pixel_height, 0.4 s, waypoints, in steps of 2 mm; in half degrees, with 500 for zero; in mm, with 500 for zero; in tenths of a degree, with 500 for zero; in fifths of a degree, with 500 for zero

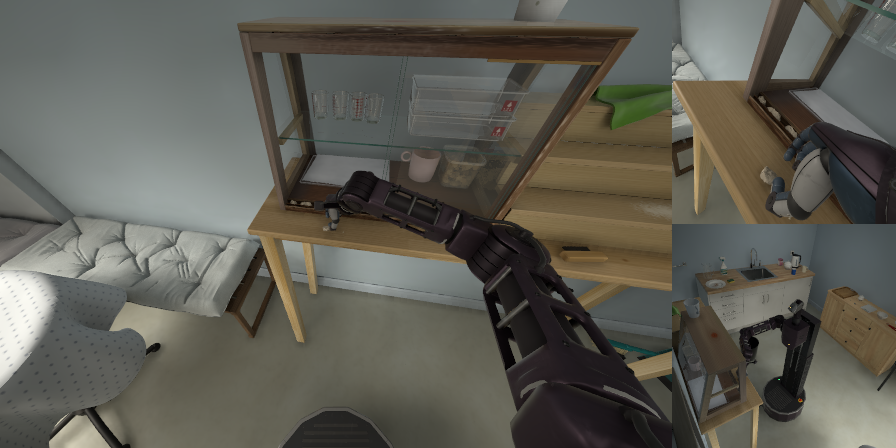R -20 433 439, -21 98 -4, -21 0 98, 13, tips 14 21 91, 14 58 92, 5 37 62, -8 34 55, -18 33 50. Base. Head 0 45. Camera 1455, 0 71 71, 100 0 0

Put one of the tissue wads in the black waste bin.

R325229498500500500501t500500500i499500500m500500500r500500500l500500500 B500500500
